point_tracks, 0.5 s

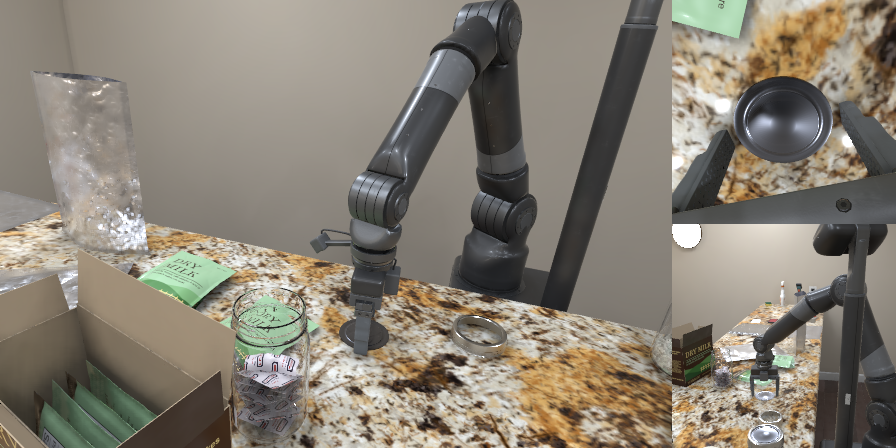R 48 169 721, -6 91 40, 19 -38 90, 92. Camera 453, 6 -92 -40
0: (370.9, 261.7, 0.673)
1: (359.4, 347.6, 0.671)
2: (368.4, 306.8, 0.772)

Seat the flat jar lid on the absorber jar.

0: (370.6, 260.7, 0.672)
1: (360.1, 342.2, 0.679)
2: (367.4, 309.7, 0.760)
